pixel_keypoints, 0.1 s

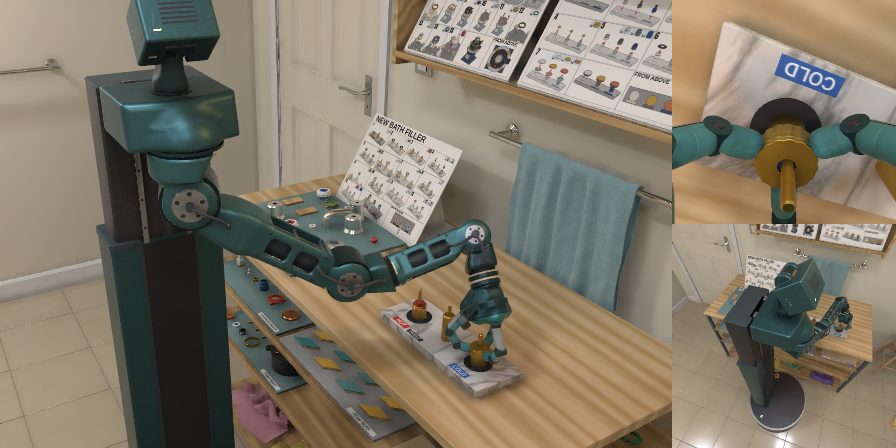R 295 265 1448, -1 90 43, -37 -40 84, 34, tips 0 -25 136, 23 14 135, -21 12 135. Base. Camera 899, 1 -91 -42

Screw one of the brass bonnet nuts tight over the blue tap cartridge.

R648615500643699504640682497t500518487i477486482m523486480 B500500500
